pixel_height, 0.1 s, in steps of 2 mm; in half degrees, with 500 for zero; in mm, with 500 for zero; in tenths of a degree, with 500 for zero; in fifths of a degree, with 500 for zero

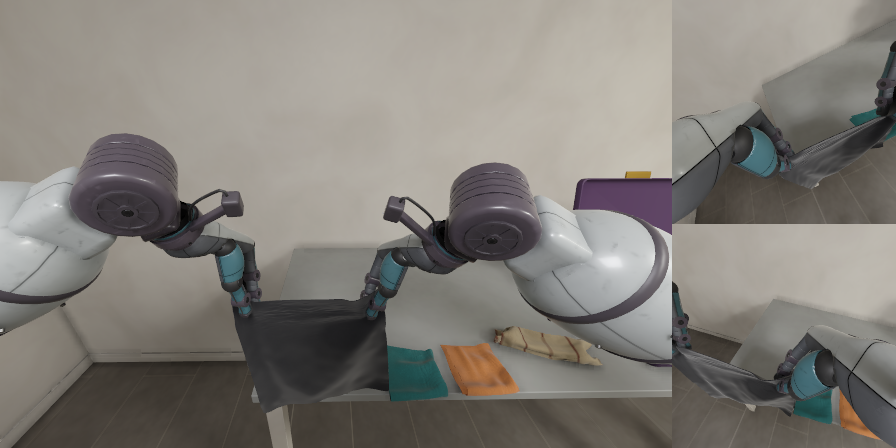R 65 310 332, -38 91 -15, 0 16 99, 0, tips 21 54 153, 32 65 155, 6 62 155. L -155 297 330, 17 97 -16, 0 -16 -99, 0, tips 20 -50 154, 33 -63 155, 6 -62 155. Base. Head 0 24. Camera 1389, 0 41 91, 100 0 0

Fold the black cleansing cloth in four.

R365314531498501503500t503526489i496482492m501491495 L238305543498500500500t504472488i495519492m500508496 B500500500
